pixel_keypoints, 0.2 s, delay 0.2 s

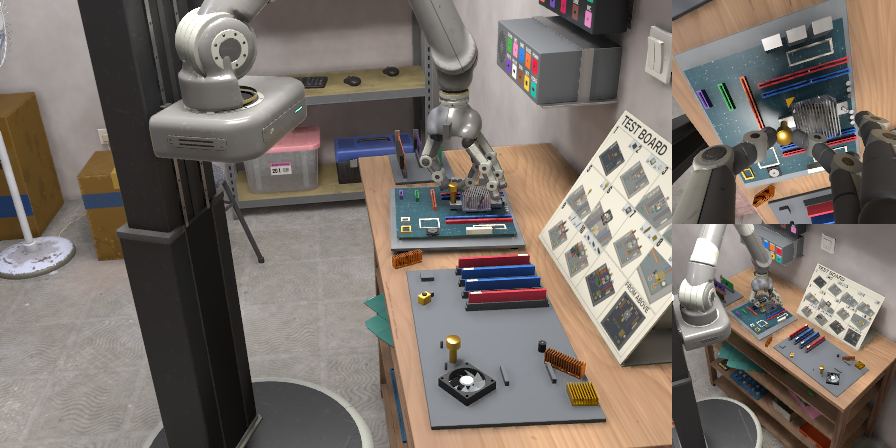R 253 -91 1514, 7 89 45, 92 12 -37, 16, tips 0 -20 175, 30 98 176, 0 18 177, -30 96 175. Base. Camera 717, -7 -89 -46

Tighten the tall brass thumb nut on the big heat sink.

R616357499612432501618438498t500520491i500500500m500467484r500499500 B500500500
